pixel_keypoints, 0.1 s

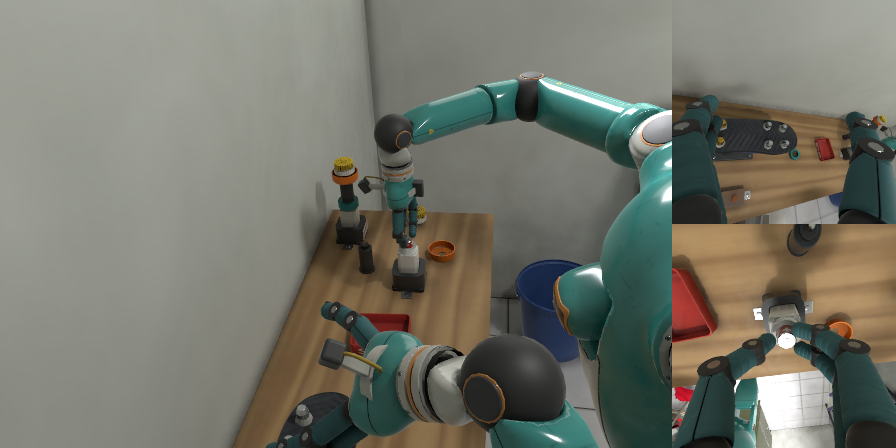R 141 24 1260, 15 81 57, 29 -59 76, 17, tips 0 -17 145, 12 16 146, -12 18 147. L -25 155 613, -63 17 75, 29 -85 44, 126, tips 0 75 145, 12 -74 147, -12 -74 147. Base. Camera 1650, -11 -83 -55

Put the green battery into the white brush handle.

R561429496559517491565491506t500484500i500516500m500515500 L559734500
